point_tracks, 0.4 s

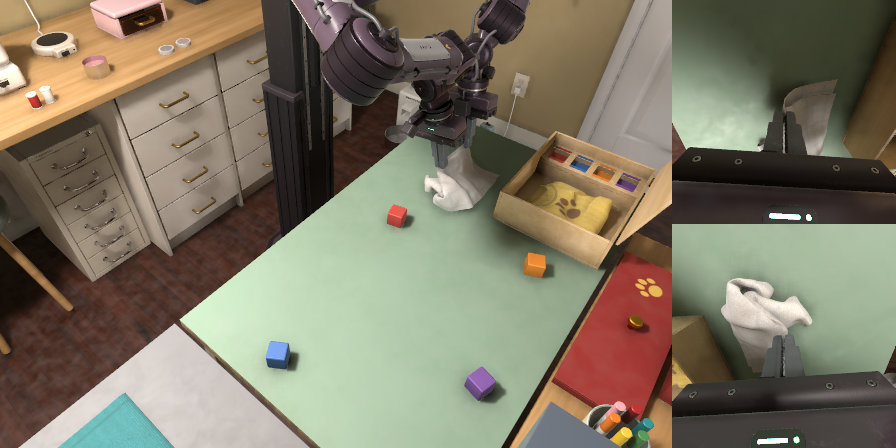R 240 -142 1093, 22 69 69, -73 -36 59, 2. L 310 -197 1146, 3 83 55, 73 35 -58, 3. Base. Camera 759, -1 -70 -72
0: (436.2, 116.4, 1.009)
1: (444.4, 162.0, 1.086)
2: (436.1, 159.3, 1.099)
10: (470.7, 91.1, 1.080)
11: (468.8, 141.8, 1.140)
12: (460.4, 139.4, 1.153)
base: (0.000, 0.000, 0.000)

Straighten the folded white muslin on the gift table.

0: (426.2, 120.5, 1.036)
1: (435.2, 164.9, 1.112)
2: (427.5, 162.3, 1.124)
10: (460.5, 94.9, 1.106)
11: (460.0, 144.4, 1.164)
12: (451.7, 142.1, 1.178)
